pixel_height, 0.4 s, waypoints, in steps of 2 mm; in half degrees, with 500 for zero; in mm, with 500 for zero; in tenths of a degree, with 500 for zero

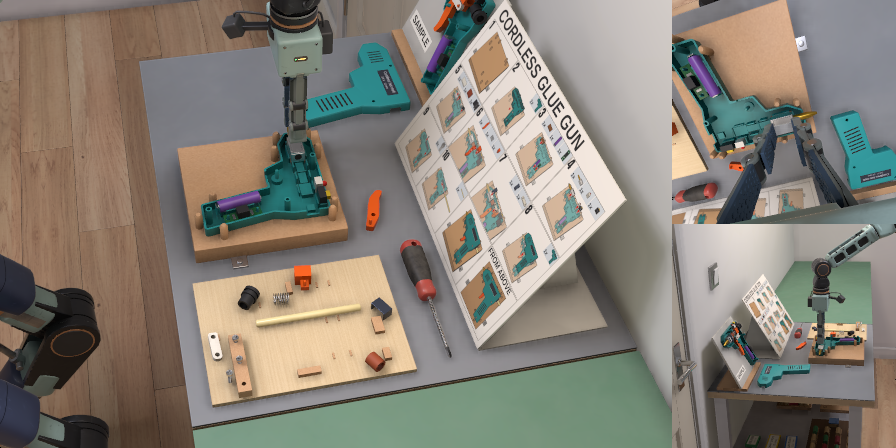R -34 963 1091, 0 100 1, -21 0 98, 25. Base. Camera 1880, 2 73 68, 100 -3 0

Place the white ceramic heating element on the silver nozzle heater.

R294126454500500500494 B500500500
